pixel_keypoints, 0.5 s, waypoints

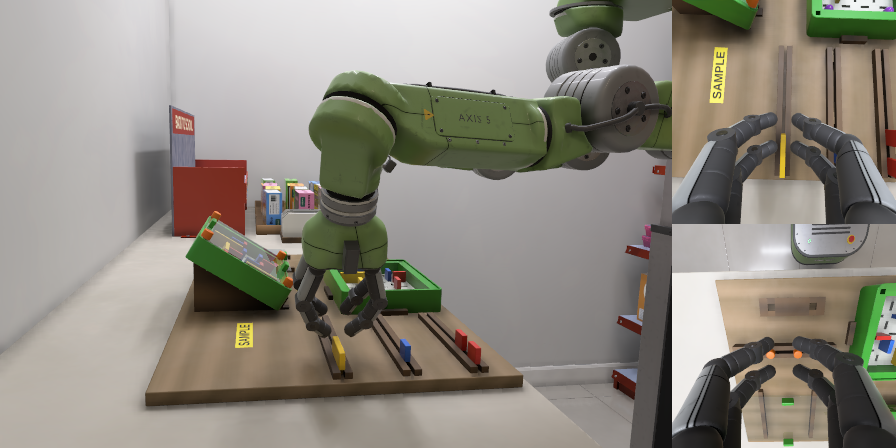R 36 -3 1183, -2 99 15, 15 15 -98, 20, tips 18 -18 147, 18 18 147, -18 18 147, -18 -18 146. L 0 111 665, -8 83 55, 99 0 16, 15, tips 18 16 147, 18 -15 147, -18 -15 147, -18 16 147. Base. Camera 277, 2 -99 -15

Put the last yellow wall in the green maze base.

R517413500t500500500i500500500m500500500r500500500 L507533508513651507482653506t500501500i500500500m500501500r500500500 B500500500
